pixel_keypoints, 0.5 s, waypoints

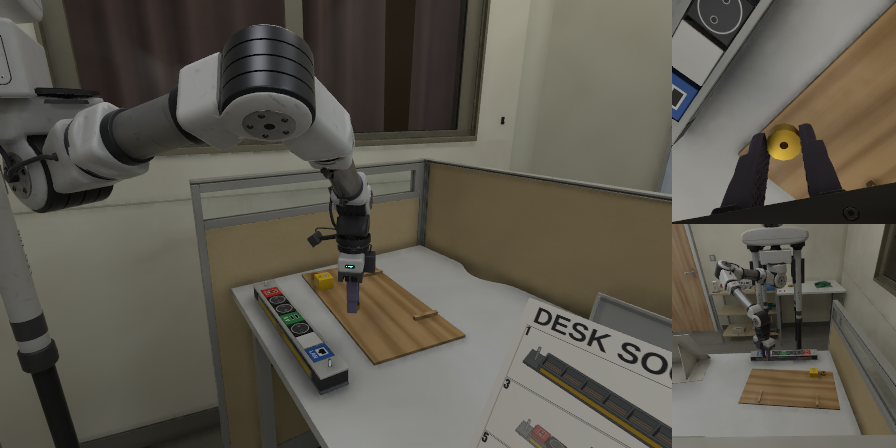R 36 166 773, 1 96 29, 16 -29 94, 26. Base. Camera 480, -1 -96 -29

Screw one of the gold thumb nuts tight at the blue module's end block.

R504569350506668359501651356
